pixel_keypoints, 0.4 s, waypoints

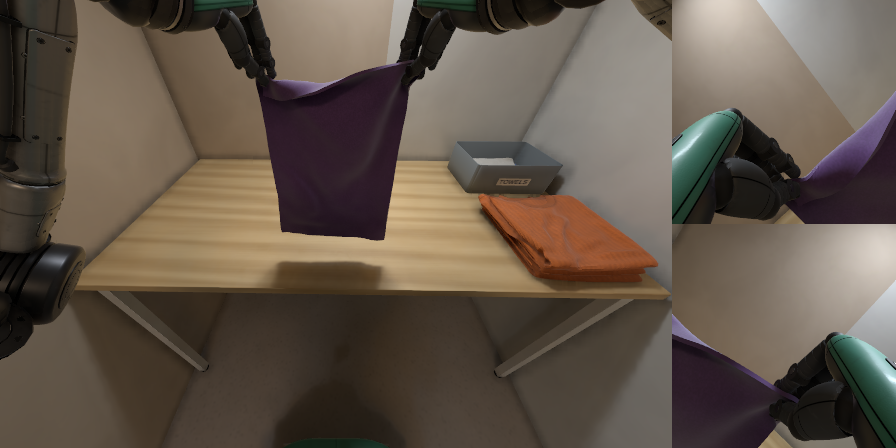R 110 -235 351, -19 28 94, -29 -93 22, 0, tips 15 44 124, 23 52 126, 3 49 126, -12 46 122, -27 48 109. L -113 -238 352, 19 28 94, -28 93 -22, 0, tips 15 -39 125, 22 -55 127, 3 -49 127, -13 -47 122, -28 -49 109. Base. Head 0 34. Camera 505, 0 -75 -66

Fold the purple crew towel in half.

R624131494572283496568269496t506540474i496473486m502487492r500501500l500501500 L372131494t507455473i497528485m503515490l500500500 B500500500
